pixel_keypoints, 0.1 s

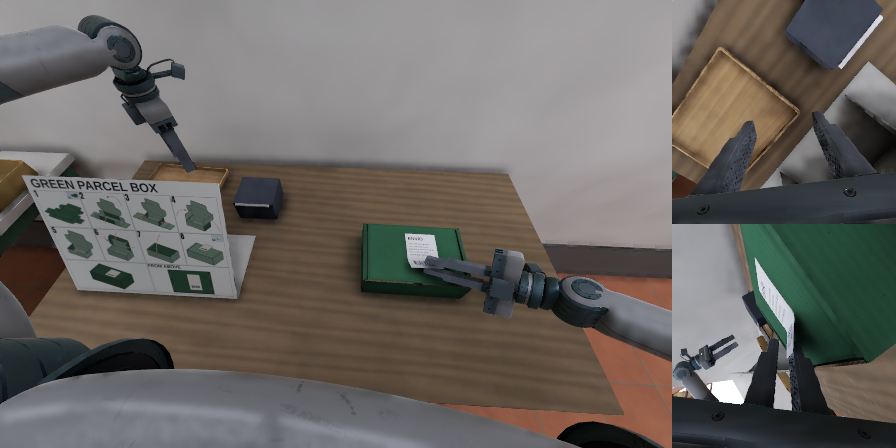R 219 96 589, -84 -17 51, -4 97 25, 14. L -398 -170 661, 0 58 81, 66 61 -43, 69. Base. Head 9 54. Camera 641, 0 -58 -81

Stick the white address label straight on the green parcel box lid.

R652582498594550499592570499 L321338500 B500500500 E500500
